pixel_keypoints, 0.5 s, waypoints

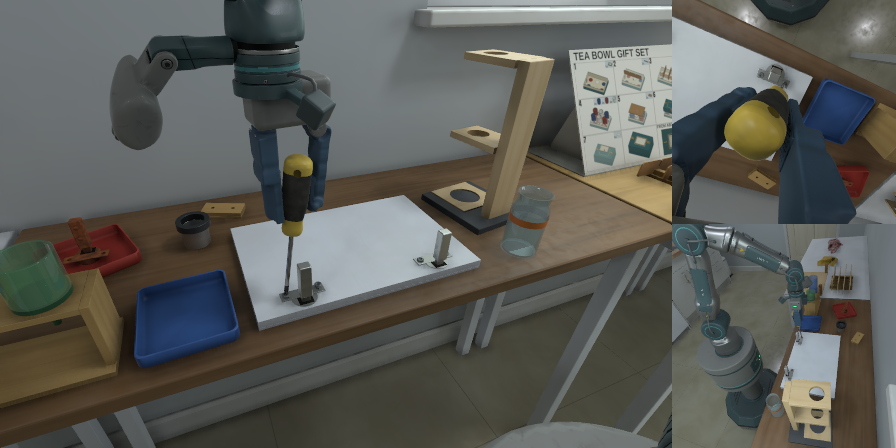R -67 -19 438, 0 85 53, -89 24 -39, 30. Base. Camera 378, 1 -85 -53

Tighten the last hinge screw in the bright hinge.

R434314490459463489427475496 B500500500
